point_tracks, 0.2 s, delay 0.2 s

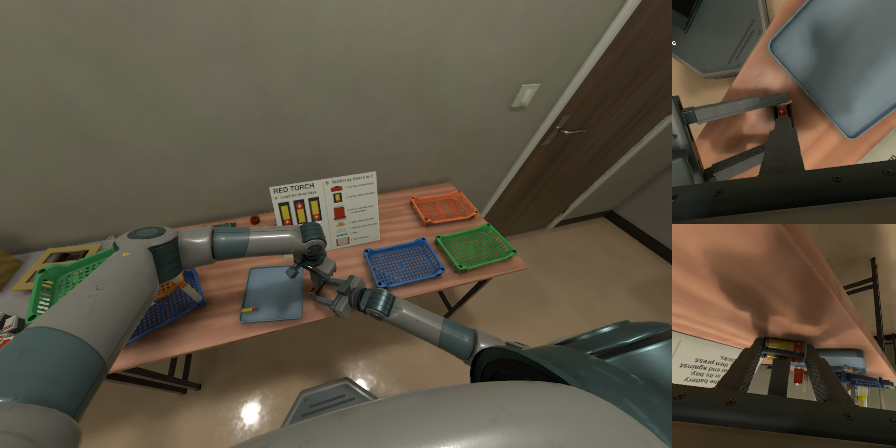R -61 232 802, -71 4 70, -52 64 -57, 62. L -65 213 787, 0 68 74, -86 -38 35, 0. Base. Camera 775, 0 -66 -75
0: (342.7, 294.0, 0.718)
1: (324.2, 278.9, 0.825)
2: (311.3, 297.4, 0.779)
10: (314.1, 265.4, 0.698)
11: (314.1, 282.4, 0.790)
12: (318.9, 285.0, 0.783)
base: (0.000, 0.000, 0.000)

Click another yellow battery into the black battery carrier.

0: (343.0, 294.0, 0.717)
1: (323.6, 279.9, 0.821)
2: (312.2, 296.2, 0.780)
10: (298.2, 262.8, 0.660)
11: (295.5, 281.8, 0.750)
12: (309.7, 283.0, 0.747)
base: (0.000, 0.000, 0.001)
